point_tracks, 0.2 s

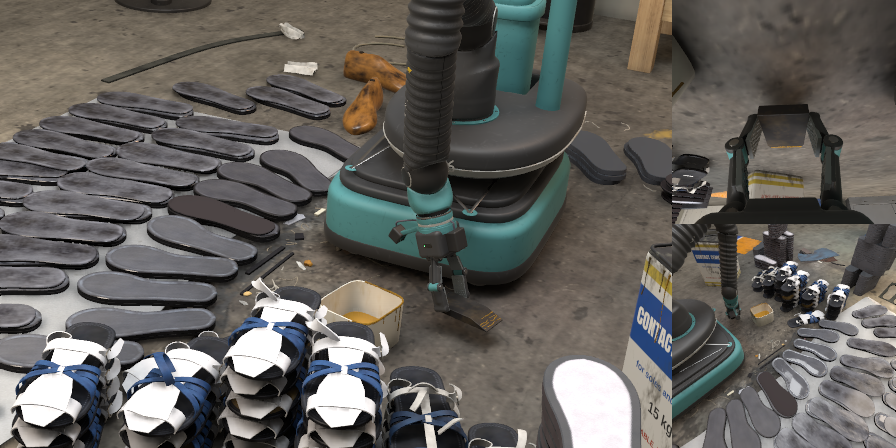R 204 131 1981, 22 95 23, 62 -31 72, 54. Camera 1044, 6 -89 -44
0: (437.1, 232.6, 1.954)
1: (438.9, 304.5, 1.955)
2: (461.6, 289.5, 2.007)

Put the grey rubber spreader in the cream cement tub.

0: (439.4, 216.3, 1.939)
1: (436.6, 287.9, 1.943)
2: (461.0, 277.3, 1.983)
